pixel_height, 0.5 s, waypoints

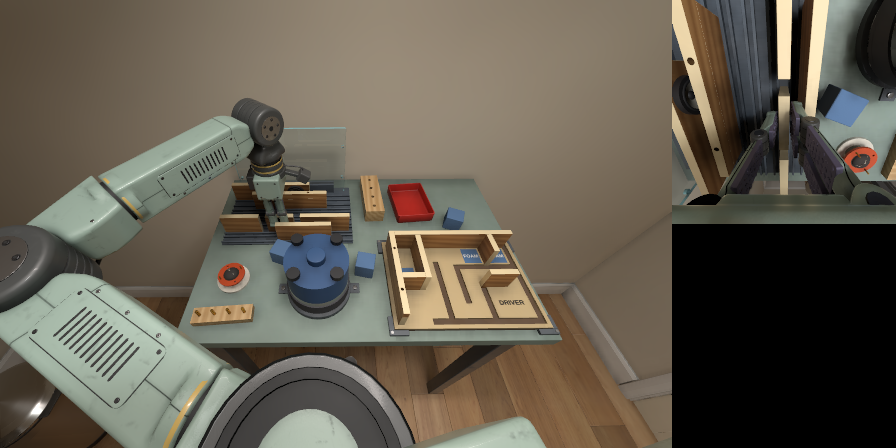R -140 480 447, 0 100 0, 1 0 -100, 16. Base. Head -14 49. Camera 542, 0 75 66, 100 0 0

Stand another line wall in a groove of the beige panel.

R279215062501500500484 B500500500 E500500
